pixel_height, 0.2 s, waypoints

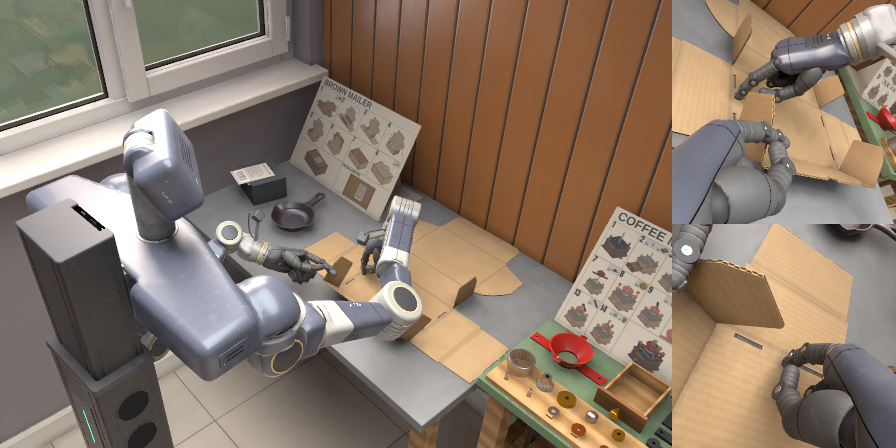R 126 1145 1260, 16 95 -25, -50 30 81, 0, tips 33 78 94, 28 110 121, 5 40 64, -10 38 59, -22 38 55. L -45 1090 1184, 60 25 -76, -71 -26 -65, 0, tips 33 -78 94, 30 -104 124, 5 -40 64, -10 -38 59, -22 -38 55. Base. Camera 1175, 0 61 79, 100 -1 0

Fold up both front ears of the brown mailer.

R381281018494500497500t500500500i501504498r500500500l500500500 L322275088494497490500t500500501i499488495m500500500r500500500l500500501 B500500500
